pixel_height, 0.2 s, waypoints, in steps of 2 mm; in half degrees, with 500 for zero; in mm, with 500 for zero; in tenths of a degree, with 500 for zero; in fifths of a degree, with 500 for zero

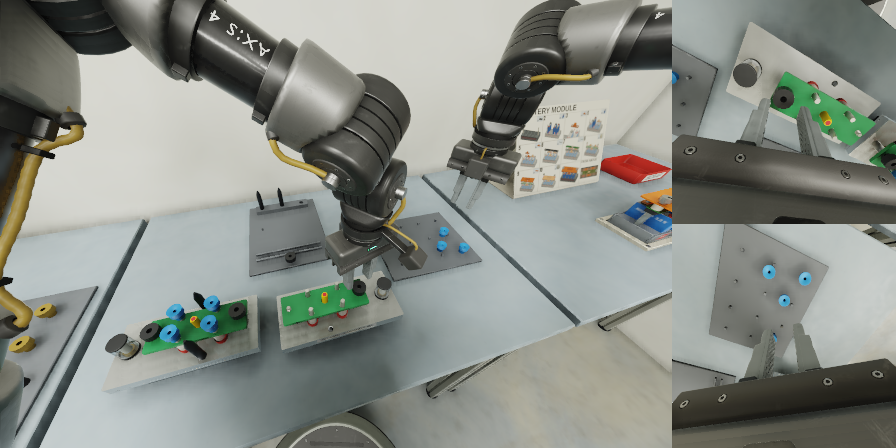R 290 308 411, 0 100 0, 77 0 -64, 24. L 41 361 241, 0 100 0, -85 0 -52, 34. Base. Head 1 43. Camera 1352, 0 68 73, 100 0 0

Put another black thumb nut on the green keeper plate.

R462199522 L352270498500484500500 B500500500 E499500
